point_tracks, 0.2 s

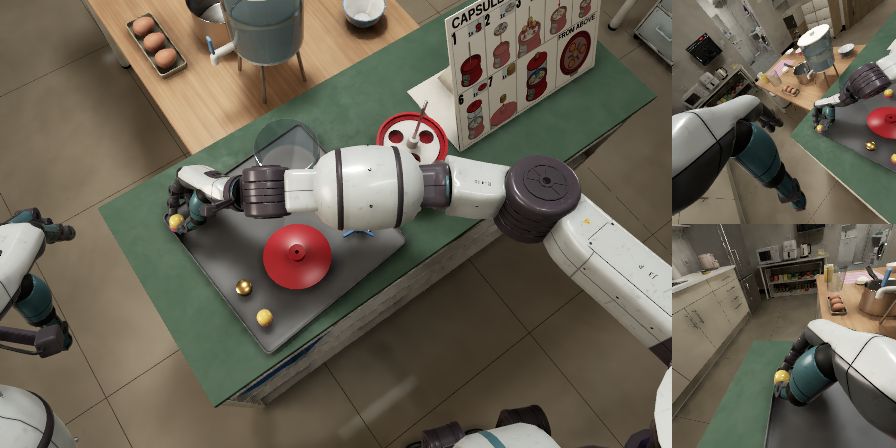R -311 -13 984, -56 59 59, -50 -80 33, 9, tips 22 37 153, 23 78 155, 9 55 83. L -356 77 639, -3 36 93, 21 92 -34, 119, tips 21 14 152, 30 -130 154, 6 -130 154. Camera 962, 3 -36 -93
0: (202.3, 177.3, 0.914)
1: (181.0, 222.1, 0.979)
2: (175.1, 210.4, 0.989)
3: (0.022, 0.037, 0.153)
4: (0.023, 0.078, 0.155)
5: (0.009, 0.055, 0.083)
10: (3.5, 255.5, 0.527)
11: (59.4, 336.8, 0.616)
12: (57.7, 233.1, 0.663)
13: (0.021, 0.014, 0.152)
14: (0.030, -0.130, 0.154)
15: (0.006, -0.130, 0.154)

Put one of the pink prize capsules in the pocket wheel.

0: (201.0, 172.1, 0.896)
1: (178.5, 216.2, 0.963)
2: (174.4, 208.1, 0.970)
3: (0.022, 0.045, 0.151)
4: (0.024, 0.070, 0.153)
5: (0.009, 0.055, 0.080)
10: (3.3, 255.6, 0.527)
11: (59.3, 336.8, 0.616)
12: (57.5, 233.1, 0.663)
